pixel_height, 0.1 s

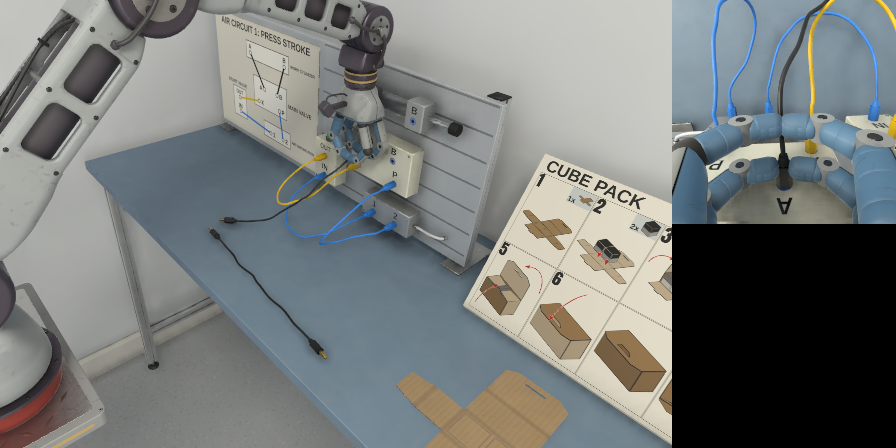R 61 456 888, 2 100 1, -65 0 76, 0, tips 19 -7 131, 18 5 131, -18 11 129, -18 -12 129. Base. Camera 635, 3 57 82, 100 -5 0

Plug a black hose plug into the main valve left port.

R355158179500500500501t500492498i500506496m500501497r500499497 B500500500
